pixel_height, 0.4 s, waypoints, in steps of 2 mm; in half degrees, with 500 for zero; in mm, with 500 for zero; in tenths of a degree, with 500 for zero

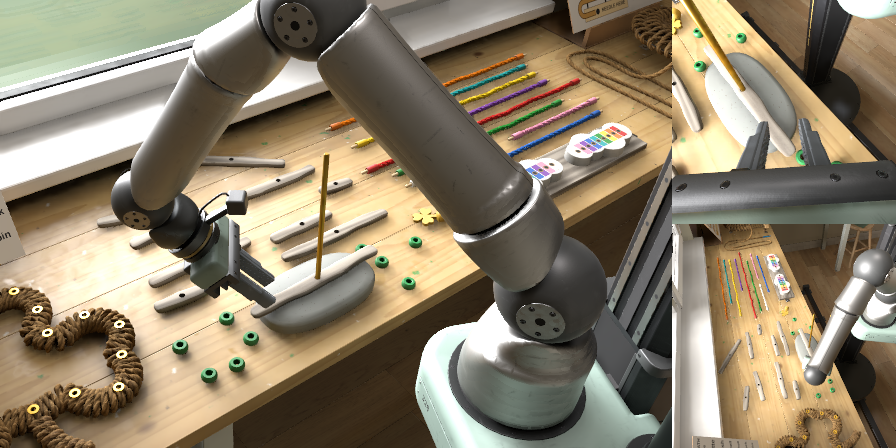R -50 770 754, 68 73 7, 10 0 -100, 32. Base. Camera 1617, 4 65 76, 100 -7 0

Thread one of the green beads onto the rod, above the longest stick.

R230316417500553500500 B500500500
